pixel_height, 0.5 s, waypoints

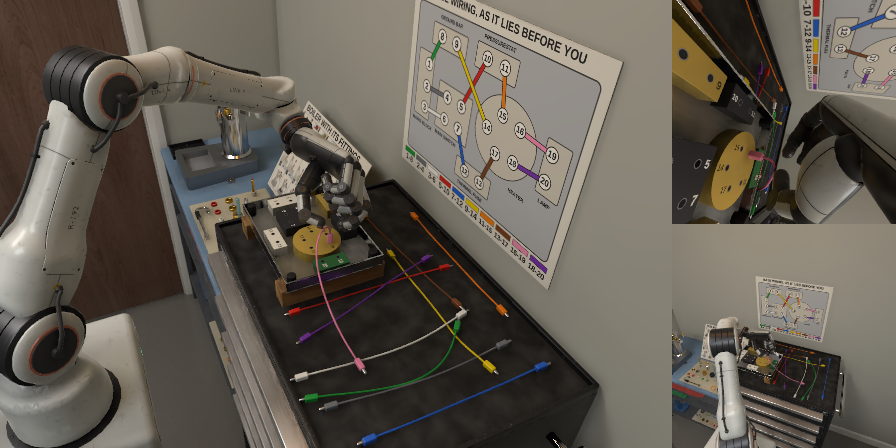R -8 624 809, -8 60 -80, 99 0 -10, 9, tips 24 45 154, 25 88 156, 9 62 106, -14 57 94, -30 56 85. Base. Camera 740, 0 60 80, 100 0 0

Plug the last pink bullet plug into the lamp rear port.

R342273127526554490500t501500500i500499500m500500500r500500500l500500500 B500500500
